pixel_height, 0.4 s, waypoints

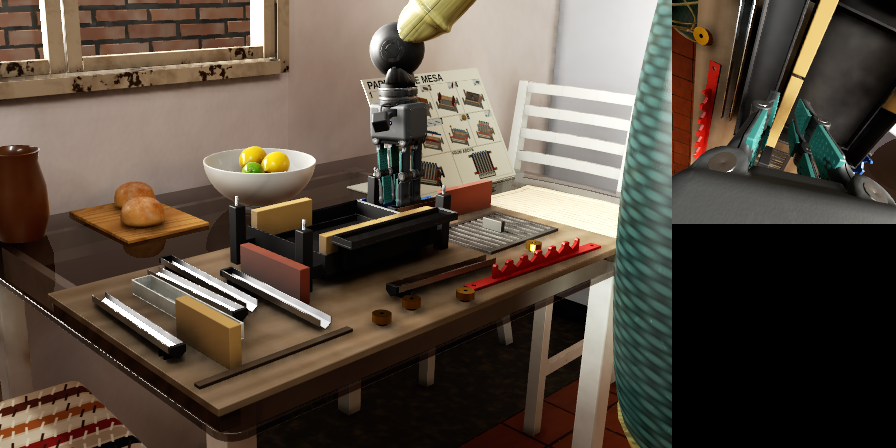R 111 356 1319, 5 100 -7, -72 9 69, 24. Base. Camera 515, 0 30 95, 100 -2 0

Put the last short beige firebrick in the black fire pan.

R352195180503449502500 B500500500
